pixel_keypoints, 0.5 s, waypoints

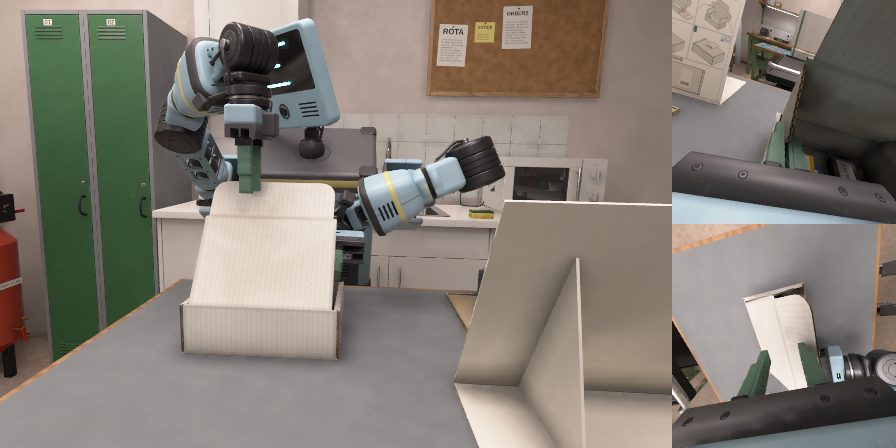R -139 -63 699, -2 99 15, 7 -15 99, 39. L -5 80 717, -1 40 -91, -100 -6 -1, 2. Base. Camera 300, 2 -99 -15

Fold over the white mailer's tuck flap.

R413353529406467499422459553 L497523500490570500501571500 B500500500
